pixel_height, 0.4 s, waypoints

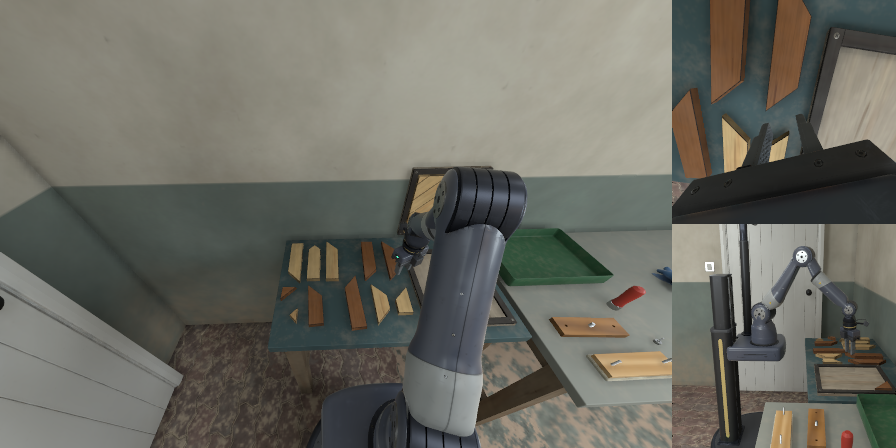R 242 656 502, -4 100 7, 89 0 46, 36. Base. Camera 733, 0 66 75, 100 0 0

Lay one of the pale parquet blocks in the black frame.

R363280077496520499500 B500500500
